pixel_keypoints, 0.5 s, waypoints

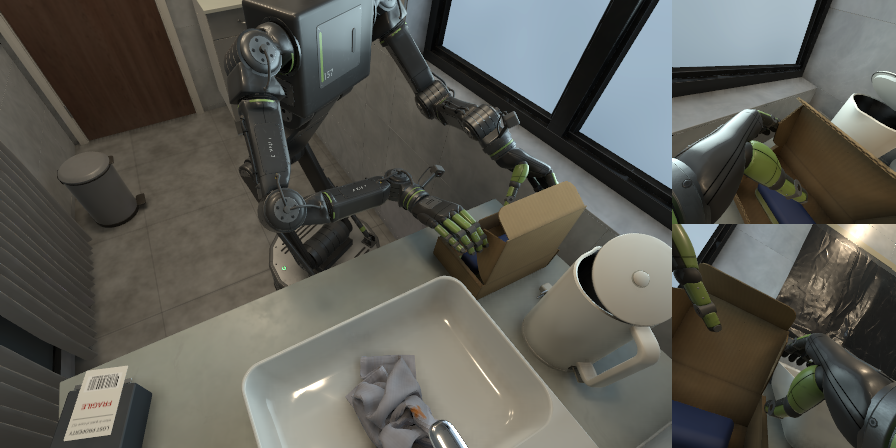R 285 45 745, 55 83 -2, 16 -13 -98, 74, tips 15 2 124, 22 91 126, 4 91 125, -13 92 121, -27 91 109. L 437 -37 769, 1 100 -3, -100 1 1, 96, tips 15 13 123, 21 -105 125, 4 -106 125, -13 -107 122, -28 -103 103. Base. Camera 742, -2 -64 -77

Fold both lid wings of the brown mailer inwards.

R602464493624531499651523512t500500500i501499499m500499500r500499501l499502499 L694393499661469509715478492t500500500i501501501m500500500r500500500l500499499 B500500500
